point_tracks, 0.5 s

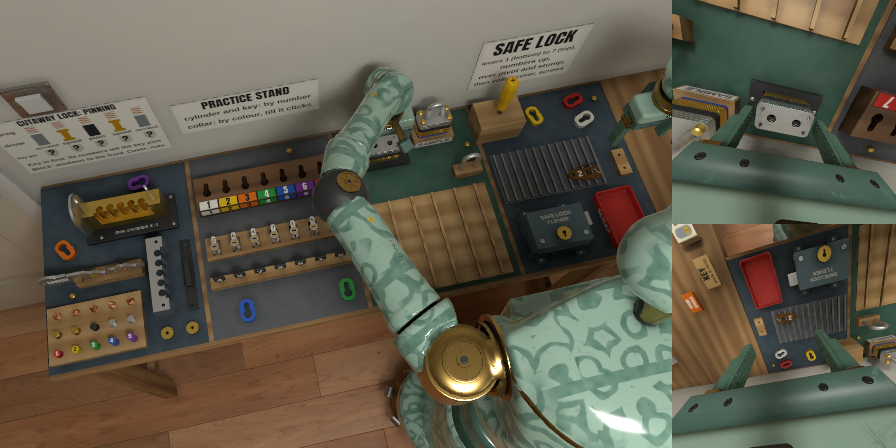R 571 -170 1146, 1 35 94, -98 20 -6, 84. L 104 -181 1344, 1 34 94, -98 20 -6, 84. Base. Camera 1258, 0 -36 -93
0: (668.8, 98.6, 1.034)
1: (662.9, 127.8, 1.149)
2: (610.8, 138.4, 1.143)
10: (385.1, 113.8, 1.231)
11: (358.8, 146.1, 1.341)
12: (404.6, 137.1, 1.347)
base: (0.000, 0.000, 0.000)

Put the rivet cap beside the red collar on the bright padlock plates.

0: (653.9, 79.5, 1.122)
1: (639.7, 107.5, 1.238)
2: (609.8, 113.6, 1.234)
10: (392.4, 129.5, 1.143)
11: (363.6, 162.7, 1.252)
12: (412.5, 153.0, 1.258)
